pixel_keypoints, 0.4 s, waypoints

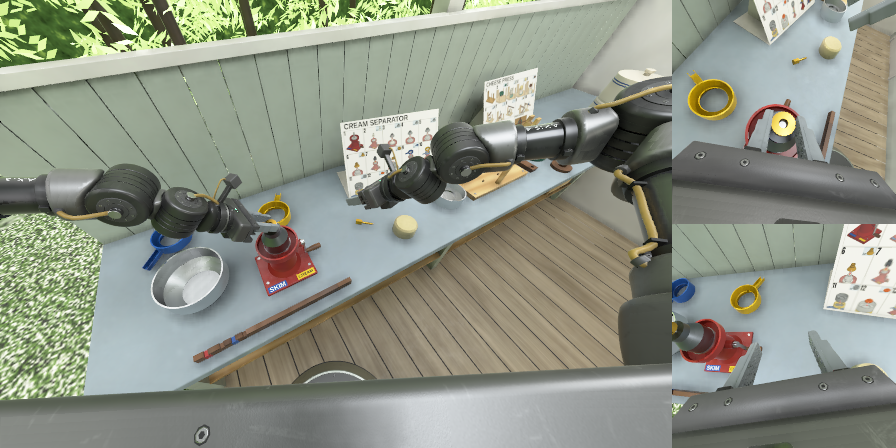R 68 -80 623, -46 2 89, 76 -51 41, 66. L -176 -2 590, 54 9 84, 64 60 -48, 31. Base. Camera 1448, 0 -62 -78

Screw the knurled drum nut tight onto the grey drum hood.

R552445499512466500534445499 L390490499439508494427487504 B500500501
